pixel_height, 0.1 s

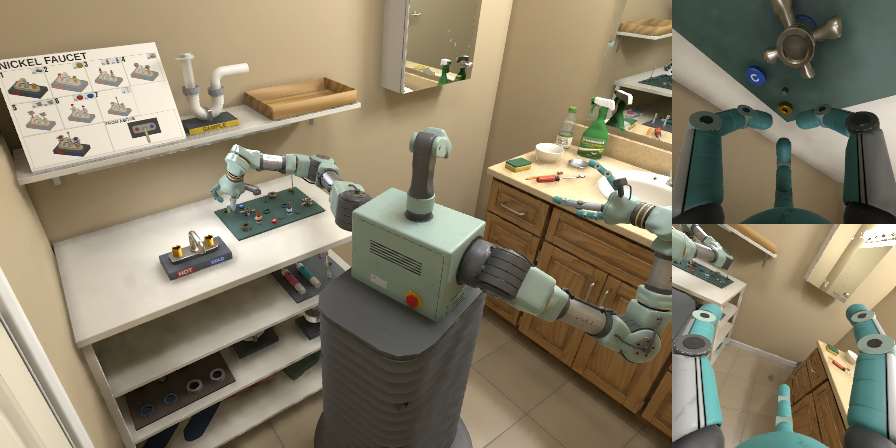R 628 567 1035, -52 9 85, 85 4 52, 142, tips 0 -82 147, 71 41 147, -71 41 147. L -410 815 1430, -36 89 29, 33 41 -85, 30, tips 0 23 133, 20 -11 132, -20 -12 132. Base. Camera 861, -1 54 84, 100 1 0

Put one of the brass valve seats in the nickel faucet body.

R577192293500500500500 L225206031491497488501t500500499i500500500m500500500 B500500500
